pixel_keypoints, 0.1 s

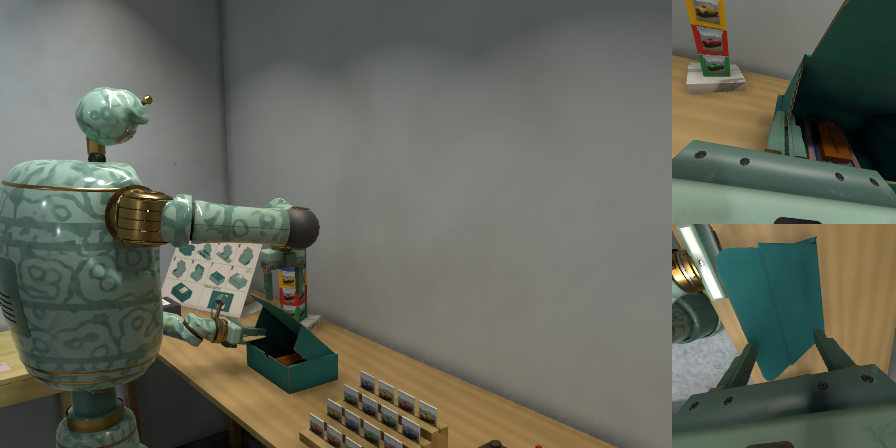R -138 183 1639, 2 98 18, 82 -12 56, 79. L -214 308 1760, 80 12 58, 57 14 -81, 2. Base. Camera 1459, -1 -99 -17

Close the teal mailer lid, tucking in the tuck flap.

R445551503431621503463610503 L387657500426660502424658498 B500500500
